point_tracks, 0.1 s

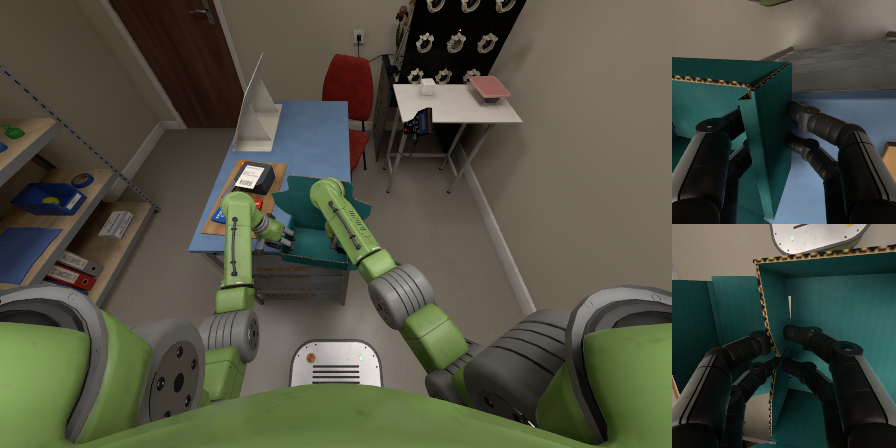R 41 81 775, 25 64 73, -95 3 31, 0, tips 17 -7 146, 18 6 145, -18 4 144, -18 -9 146. L -176 70 792, 32 45 83, -94 0 35, 4, tips 18 7 145, 18 -13 145, -18 -12 145, -18 8 145. Base. Head 0 57. Camera 1573, 0 -54 -84
0: (338.5, 224.3, 0.688)
1: (349.6, 246.4, 0.772)
2: (344.0, 246.3, 0.778)
3: (0.017, -0.007, 0.146)
4: (0.018, 0.006, 0.145)
5: (-0.018, 0.004, 0.144)
6: (-0.018, -0.009, 0.146)
10: (265.9, 228.0, 0.692)
11: (282.4, 242.7, 0.796)
12: (288.2, 242.9, 0.788)
13: (0.018, 0.007, 0.145)
14: (0.018, -0.013, 0.145)
15: (-0.018, -0.012, 0.145)
16: (-0.018, 0.008, 0.145)
base: (0.000, 0.000, 0.000)
head: (0.002, 0.998)

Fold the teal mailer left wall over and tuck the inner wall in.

0: (339.0, 225.7, 0.694)
1: (350.1, 247.7, 0.777)
2: (344.6, 247.7, 0.783)
3: (0.018, 0.006, 0.139)
4: (0.018, -0.010, 0.136)
5: (-0.018, -0.012, 0.137)
6: (-0.018, 0.012, 0.137)
10: (266.1, 227.8, 0.693)
11: (283.2, 242.5, 0.796)
12: (288.0, 242.6, 0.789)
13: (0.019, -0.021, 0.126)
14: (0.018, 0.027, 0.117)
15: (-0.018, 0.027, 0.117)
16: (-0.018, -0.032, 0.114)
